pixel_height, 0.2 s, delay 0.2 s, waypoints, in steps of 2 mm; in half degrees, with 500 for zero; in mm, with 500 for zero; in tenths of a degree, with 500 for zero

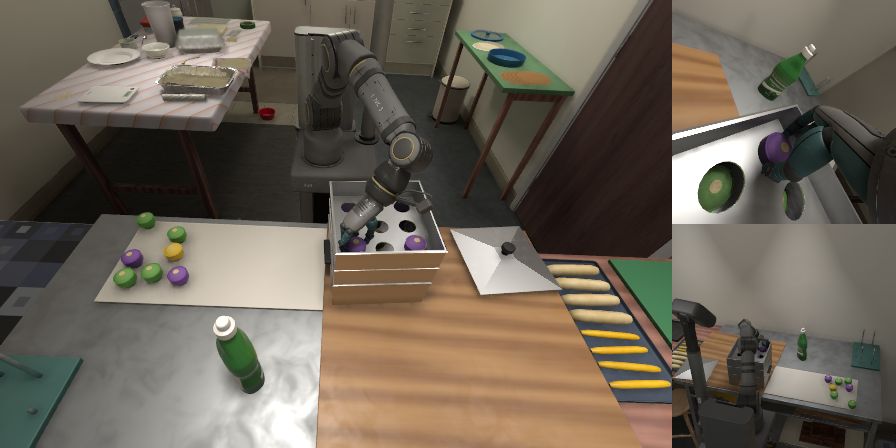R 61 496 408, 0 100 0, -88 0 -48, 27, tips 13 11 104, 12 65 105, 5 37 54. Base. Camera 1554, 3 73 68, 100 -4 0

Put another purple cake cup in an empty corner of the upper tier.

R354244529500500500504t500497500i500503500m500500500 B500499500
